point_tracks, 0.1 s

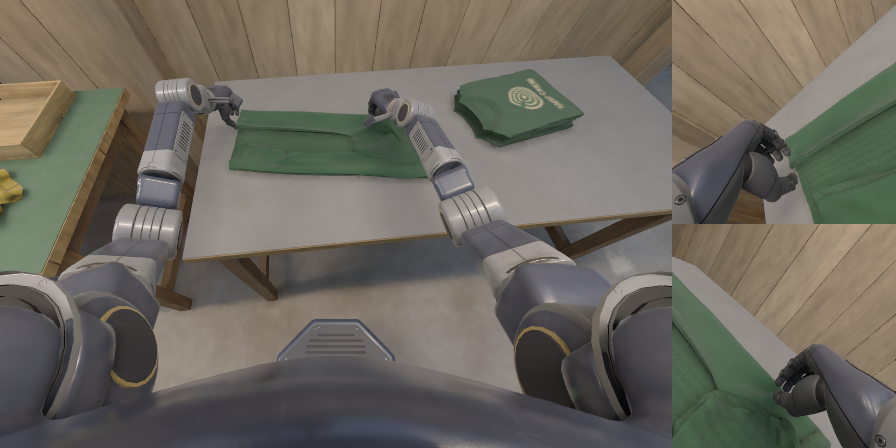R 123 -353 823, -12 8 99, -27 -96 4, 3, tips 15 38 124, 21 56 125, 4 56 125, -12 57 122, -28 59 109. L -312 -324 767, 0 27 96, -4 96 -27, 26, tips 15 -26 124, 21 -67 125, 4 -68 125, -12 -68 122, -28 -70 109. Base. Head 0 62. Camera 629, 0 -47 -88
0: (384.0, 93.5, 0.704)
1: (373.5, 118.4, 0.822)
2: (371.5, 111.7, 0.823)
3: (0.015, 0.038, 0.124)
4: (0.021, 0.056, 0.125)
5: (0.004, 0.056, 0.125)
6: (-0.012, 0.057, 0.122)
7: (-0.028, 0.059, 0.109)
10: (214.2, 85.1, 0.651)
11: (231.4, 123.1, 0.760)
12: (233.6, 110.2, 0.773)
13: (0.015, -0.026, 0.124)
14: (0.021, -0.067, 0.125)
15: (0.004, -0.068, 0.125)
16: (-0.012, -0.068, 0.122)
17: (-0.028, -0.070, 0.109)
base: (0.000, 0.000, 0.000)
head: (0.001, 1.082)

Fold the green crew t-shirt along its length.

0: (384.4, 88.9, 0.692)
1: (373.8, 114.9, 0.810)
2: (371.9, 108.0, 0.811)
4: (0.021, 0.056, 0.126)
10: (214.4, 85.2, 0.651)
11: (231.5, 123.2, 0.761)
12: (233.7, 110.3, 0.773)
13: (0.015, -0.025, 0.124)
15: (0.004, -0.068, 0.126)
16: (-0.012, -0.068, 0.121)
17: (-0.028, -0.070, 0.110)
head: (0.001, 1.081)
